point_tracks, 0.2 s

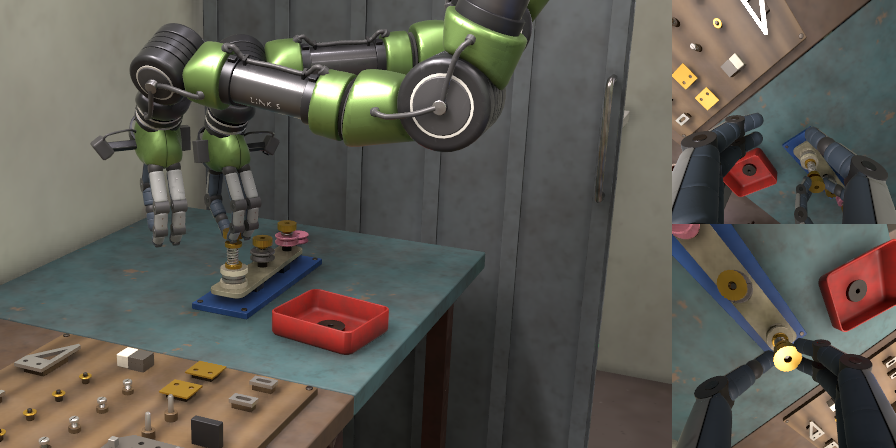R -149 8 1453, 8 98 16, 58 8 -81, 18, tips 0 -16 143, 12 19 146, -12 19 146. L -231 4 1328, -2 95 30, -41 -28 87, 46, tips 0 32 146, 12 -31 146, -12 -31 147. Base. Camera 560, 2 -95 -30
0: (222.8, 145.0, 1.434)
1: (224.7, 227.1, 1.469)
2: (237.9, 229.4, 1.438)
3: (0.000, -0.016, 0.143)
4: (0.012, 0.019, 0.146)
5: (-0.012, 0.019, 0.146)
10: (156.4, 136.3, 1.293)
11: (153.0, 218.9, 1.357)
12: (166.0, 233.1, 1.300)
13: (0.000, 0.032, 0.146)
14: (0.012, -0.031, 0.146)
15: (-0.012, -0.031, 0.147)
base: (0.000, 0.000, 0.000)

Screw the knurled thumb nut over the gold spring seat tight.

0: (234.2, 143.9, 1.437)
1: (233.7, 226.5, 1.465)
2: (231.4, 228.7, 1.441)
3: (0.000, 0.023, 0.116)
4: (0.012, -0.017, 0.127)
5: (-0.012, -0.018, 0.126)
10: (156.9, 136.1, 1.292)
11: (153.4, 218.7, 1.356)
12: (166.4, 232.9, 1.300)
13: (0.000, 0.032, 0.145)
